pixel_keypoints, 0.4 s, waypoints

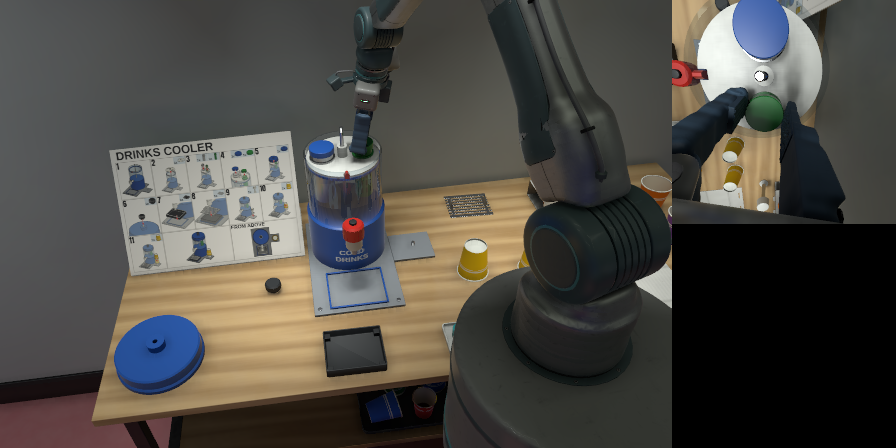R 54 -193 1221, -10 69 72, 15 -70 69, 45. Base. Camera 936, -6 -77 -64

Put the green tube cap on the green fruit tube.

R531296501522382498526352504 B500500500
